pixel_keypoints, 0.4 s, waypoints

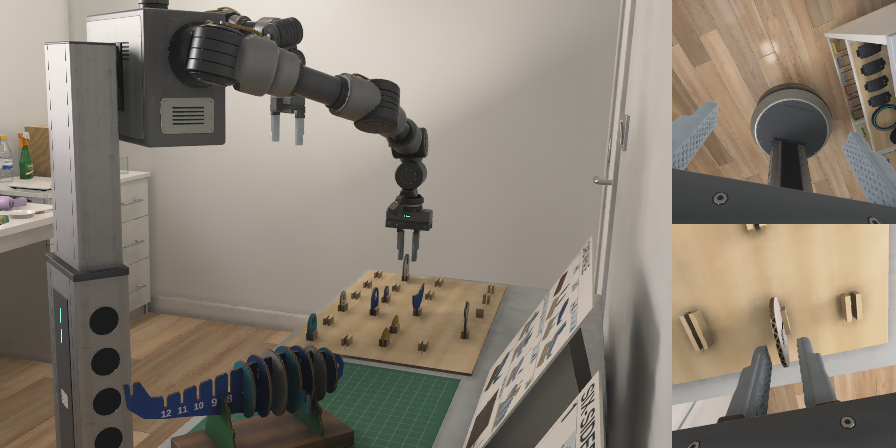R 182 81 1889, -2 98 20, -95 -9 30, 24. L -136 -236 2061, -3 98 20, 59 18 -79, 110. Base. Camera 515, 3 -98 -20

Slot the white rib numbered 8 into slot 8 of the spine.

R572477500574546502567545498 L451307500 B500500500
